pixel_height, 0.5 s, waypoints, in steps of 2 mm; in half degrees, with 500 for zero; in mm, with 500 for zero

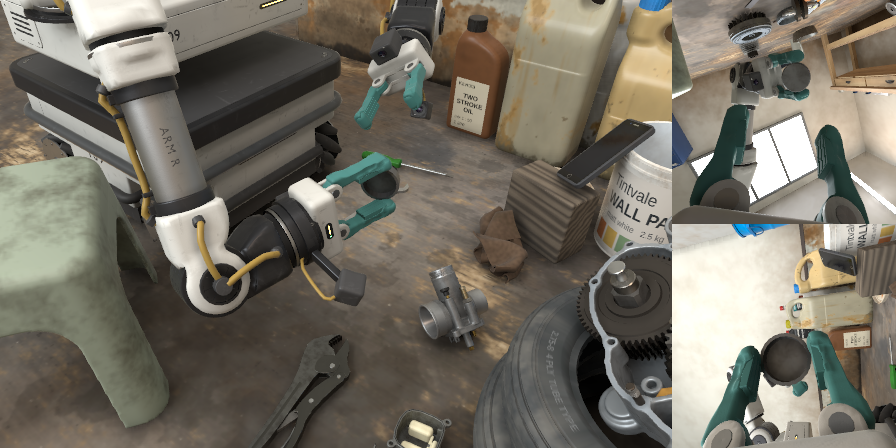R 41 322 477, 82 -13 56, 14 99 2, 38. L 60 293 605, -27 24 -93, 75 -55 -36, 56. Camera 600, 0 61 79, 100 1 0

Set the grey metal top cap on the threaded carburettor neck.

R380165149515495491490 L387118156504476546500
